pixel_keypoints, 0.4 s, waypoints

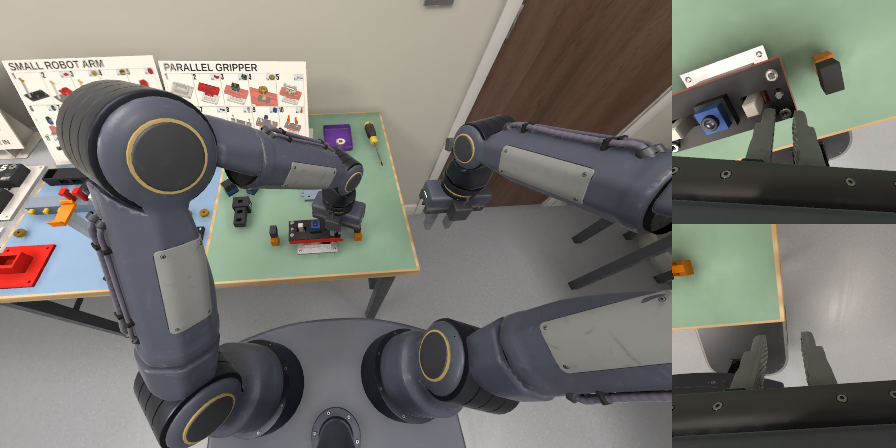R 222 -3 588, 0 52 85, 100 -6 4, 32. L 6 20 682, 0 52 85, 94 28 -18, 16. Base. Head -4 58. Camera 670, 0 -53 -85

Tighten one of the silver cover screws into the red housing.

R621444500588498500611495500 L505468501509504513498515488 B500500500
